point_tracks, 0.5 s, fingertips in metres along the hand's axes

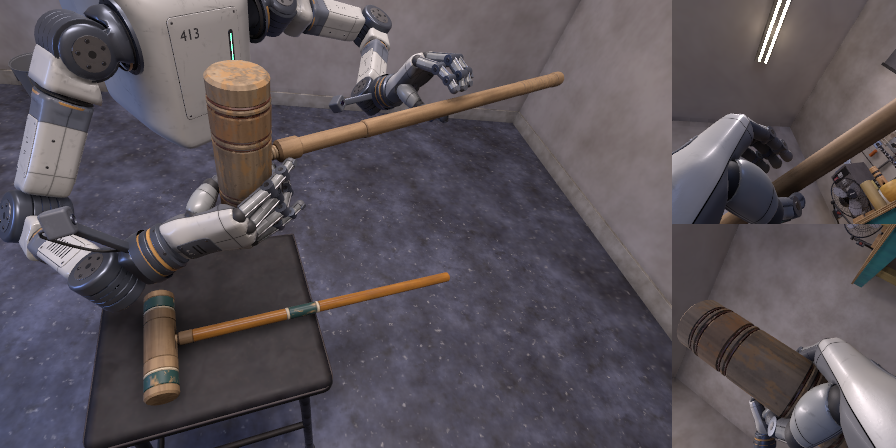R -97 -74 433, 42 -82 38, 88 26 -40, 34, tips 15 27 123, 21 94 127, 3 58 124, -12 74 122, -28 103 103. L 177 -195 552, 54 69 -49, -14 64 75, 36, tips 15 -20 124, 21 -71 126, 4 -72 125, -13 -72 121, -27 -74 109. Camera 1245, 12 -67 -73
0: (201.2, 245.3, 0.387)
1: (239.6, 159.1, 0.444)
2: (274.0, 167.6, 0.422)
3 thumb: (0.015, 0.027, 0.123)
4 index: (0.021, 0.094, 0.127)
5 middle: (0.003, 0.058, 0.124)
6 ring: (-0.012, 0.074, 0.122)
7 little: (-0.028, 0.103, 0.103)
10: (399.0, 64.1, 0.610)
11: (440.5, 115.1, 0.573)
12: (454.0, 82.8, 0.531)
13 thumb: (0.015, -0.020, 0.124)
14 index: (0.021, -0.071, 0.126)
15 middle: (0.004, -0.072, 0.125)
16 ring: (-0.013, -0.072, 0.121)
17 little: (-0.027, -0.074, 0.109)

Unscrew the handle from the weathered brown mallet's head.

0: (201.2, 244.5, 0.387)
1: (244.0, 159.3, 0.440)
2: (268.9, 165.3, 0.424)
3 thumb: (0.014, 0.044, 0.118)
4 index: (0.022, 0.088, 0.128)
5 middle: (0.005, 0.049, 0.121)
10: (399.0, 64.0, 0.610)
11: (441.7, 112.2, 0.569)
12: (452.7, 85.8, 0.535)
13 thumb: (0.015, -0.019, 0.125)
14 index: (0.021, -0.058, 0.126)
15 middle: (0.004, -0.062, 0.125)
16 ring: (-0.013, -0.064, 0.121)
17 little: (-0.027, -0.065, 0.109)
